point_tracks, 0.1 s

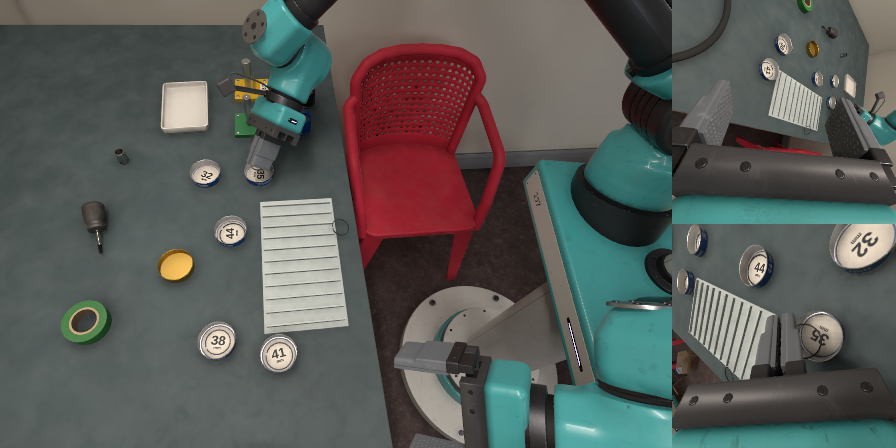R -135 -112 712, -41 89 19, -59 -41 69, 2. L 81 180 401, -87 4 49, -13 -98 -15, 94. Camera 631, 8 -49 -87
0: (285.0, 95.4, 0.690)
1: (261.9, 161.8, 0.705)
2: (256.2, 158.1, 0.720)
10: (552.3, 428.5, 0.343)
11: (410.2, 350.2, 0.393)
12: (421.4, 454.6, 0.410)

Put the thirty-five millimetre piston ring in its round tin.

0: (285.4, 95.6, 0.691)
1: (262.2, 162.0, 0.704)
2: (255.8, 157.7, 0.721)
